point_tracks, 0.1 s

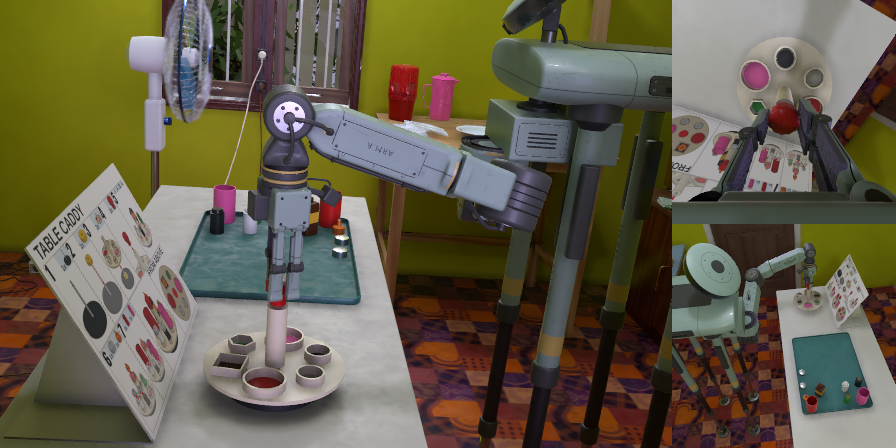R -83 83 1091, -8 95 32, 40 32 -86, 36. Base. Camera 1401, 7 -95 -31
0: (281.9, 201.0, 1.054)
1: (271.2, 273.1, 1.115)
2: (284.0, 287.9, 1.068)
base: (0.000, 0.000, 0.000)

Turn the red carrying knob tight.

0: (282.1, 200.3, 1.053)
1: (275.4, 276.9, 1.100)
2: (279.8, 282.6, 1.082)
